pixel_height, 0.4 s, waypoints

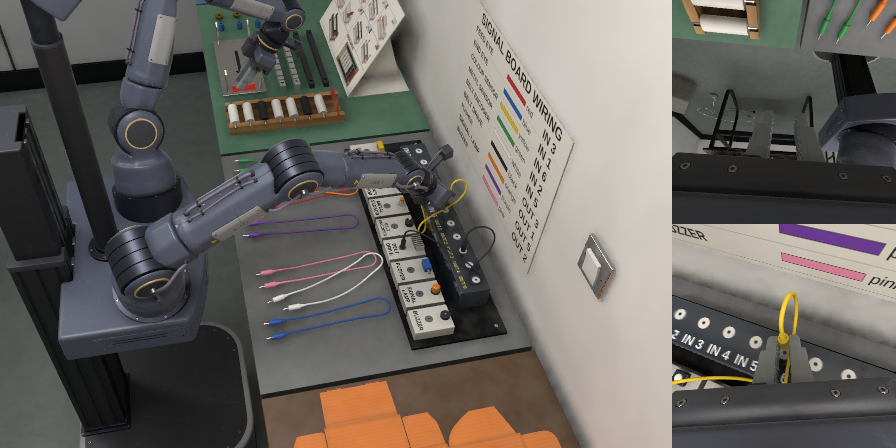R 296 1205 1212, 55 72 42, 61 0 -80, 10. L -210 1110 1515, -55 83 -12, 21 0 -98, 22. Base. Camera 1328, 2 73 68, 100 -3 0

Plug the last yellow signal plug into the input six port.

R444197115501500499490 L240081218 B500500500
